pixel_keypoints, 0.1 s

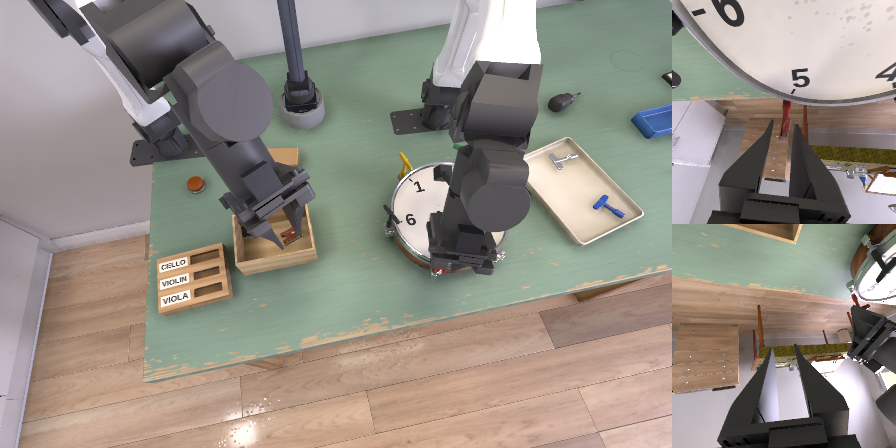R -64 15 446, 45 78 44, 78 -58 23, 26. L 169 60 534, -5 85 52, 98 13 -12, 26. Camera 612, -4 -43 -90

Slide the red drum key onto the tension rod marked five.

R398397500 L626446493627553498586544502
